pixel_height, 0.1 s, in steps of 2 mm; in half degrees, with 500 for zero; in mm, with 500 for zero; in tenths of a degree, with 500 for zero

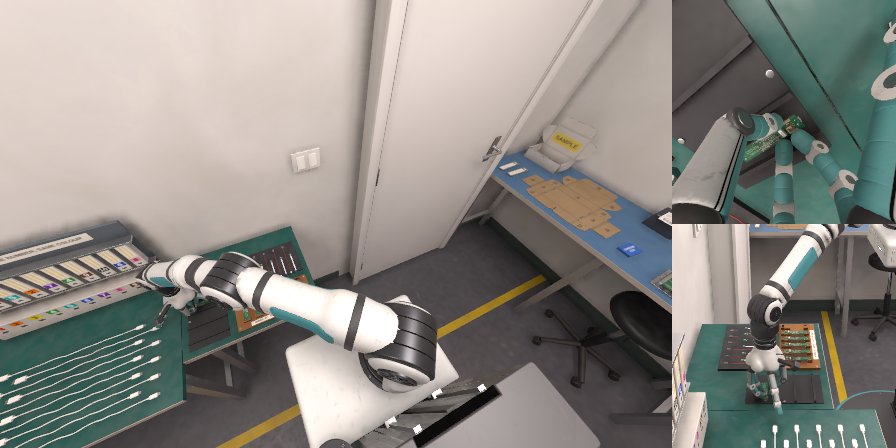R -551 906 333, 0 100 0, -41 0 91, 15, tips 0 -16 147, 113 -37 129, 9 12 147, -9 13 146, -113 -36 129. Base. Camera 1731, 0 77 63, 100 0 0

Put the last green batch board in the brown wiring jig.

R192304412500496500499t500500500i501500500m500500500r500500500l500500499 B500500500
